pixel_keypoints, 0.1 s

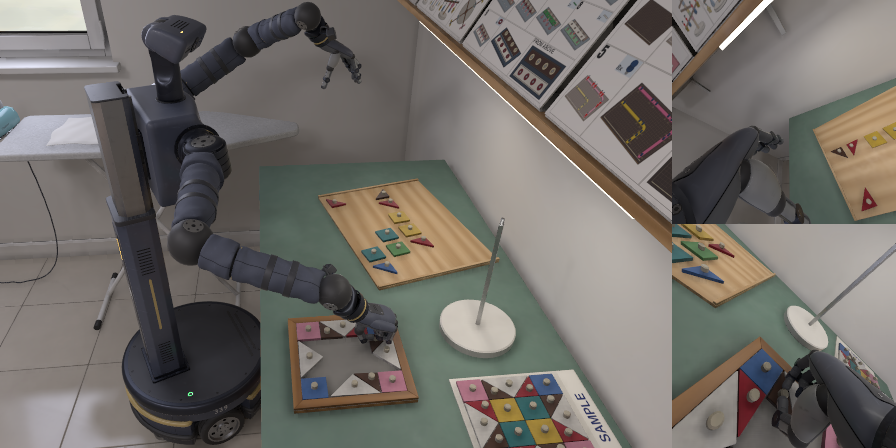R 95 272 1218, 2 82 57, 95 -19 24, 3, tips 18 34 106, 18 58 108, 7 45 63, -10 42 56, -22 41 51. L 16 -427 1576, -2 83 56, -87 26 -42, 96, tips 15 12 123, 21 -106 124, 4 -106 125, -13 -107 122, -28 -104 102. Base. Camera 1740, 2 -83 -56

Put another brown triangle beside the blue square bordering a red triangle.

R542616502538673502544670501t500505498i501494497m500500500r500500500l500500500 L506227500
